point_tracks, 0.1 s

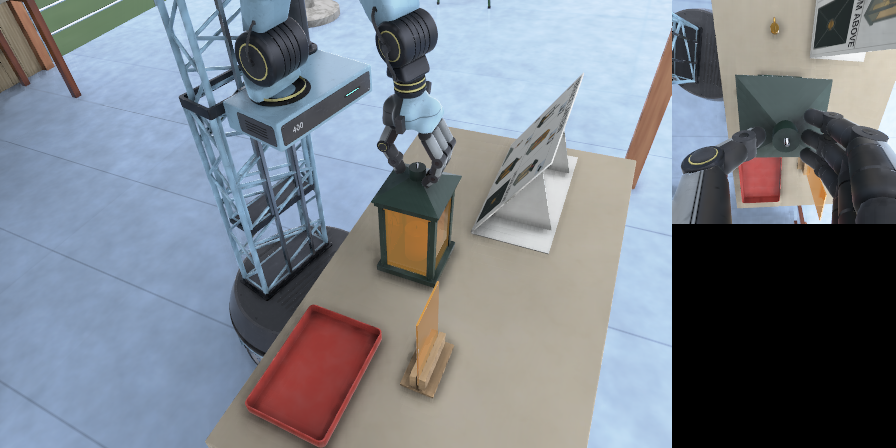R 169 -121 1048, 17 74 65, 87 20 -45, 48, tips 0 -37 176, 30 34 178, 0 34 178, -30 35 178. Camera 927, -10 -73 -68
0: (411.2, 116.0, 0.970)
1: (400.1, 163.7, 1.064)
2: (430.3, 168.5, 1.033)
3: (0.000, -0.037, 0.176)
4: (0.030, 0.034, 0.178)
5: (0.000, 0.034, 0.178)
6: (-0.030, 0.035, 0.178)

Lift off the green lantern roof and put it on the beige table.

0: (411.2, 116.0, 0.970)
1: (402.0, 164.0, 1.061)
2: (428.2, 168.2, 1.035)
3: (0.000, -0.031, 0.176)
4: (0.030, 0.029, 0.178)
5: (0.000, 0.028, 0.178)
6: (-0.030, 0.030, 0.178)
